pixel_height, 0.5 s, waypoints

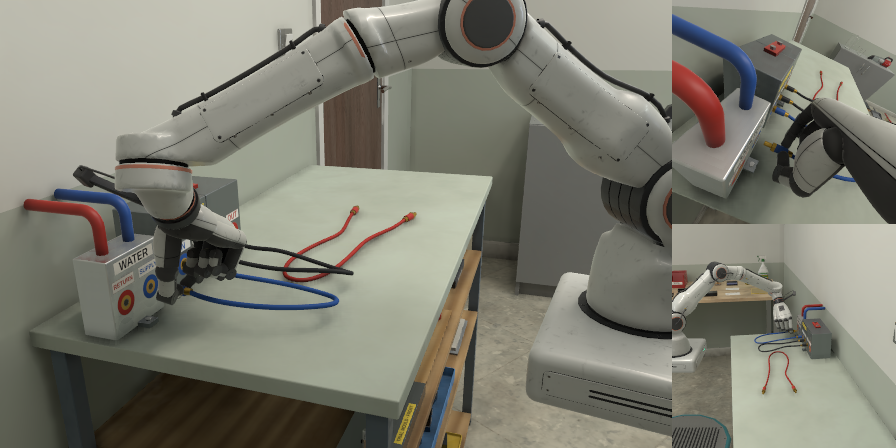R -246 401 845, -22 97 9, 35 -1 94, 0, tips 24 51 154, 26 80 156, 9 64 89, -14 60 80, -31 59 73. Base. Camera 442, -1 32 95, 100 2 0

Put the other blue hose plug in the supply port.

R170292042500500500500t504528483i506473482m500500500r500500500l501500500 B500500500
